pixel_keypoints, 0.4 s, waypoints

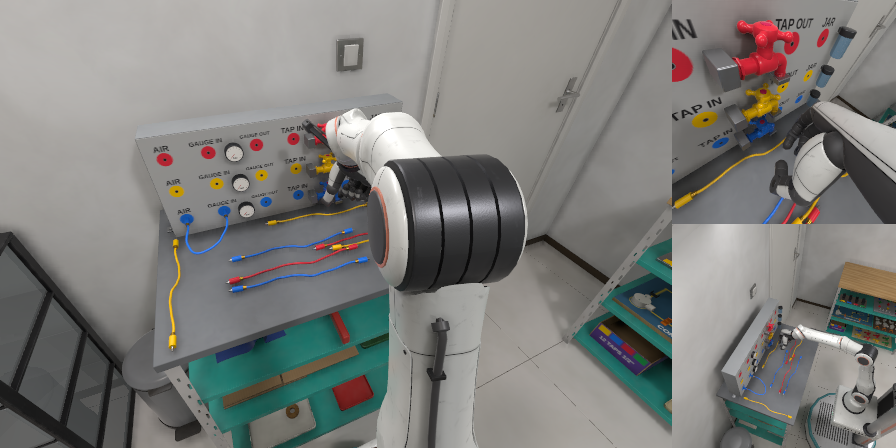R -1 -66 889, -37 66 65, 60 -36 71, 11, tips 25 44 155, 25 90 157, 8 62 105, -14 58 93, -30 56 85. Base. Head -23 38. Camera 586, 0 -78 -62

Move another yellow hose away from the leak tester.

R451454492442487529449484514t500500500i500500500m500500500r500500500l500500500 B500500500
